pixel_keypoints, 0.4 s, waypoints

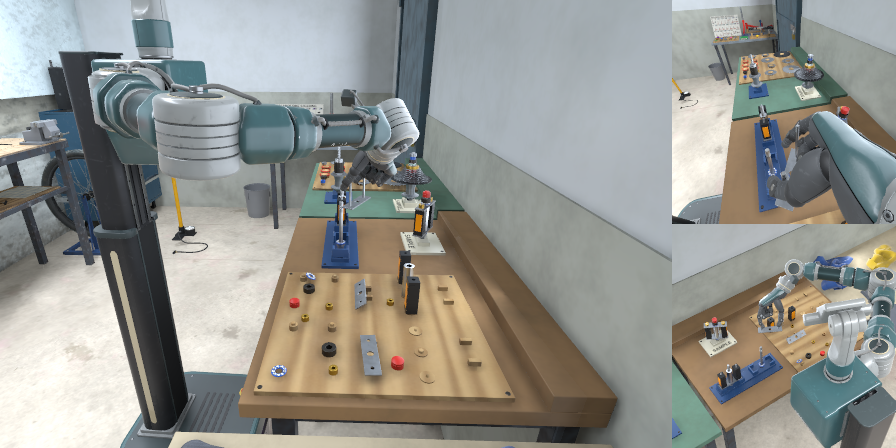R 34 -92 842, -53 60 59, 51 -33 79, 27, tips 15 19 123, 16 77 124, 7 44 63, -10 43 56, -22 42 51. Base. Camera 440, 1 -92 -38

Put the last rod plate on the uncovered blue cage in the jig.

R533371612499433575500427564t502521496i501481497r500500500l500500500 B500500500
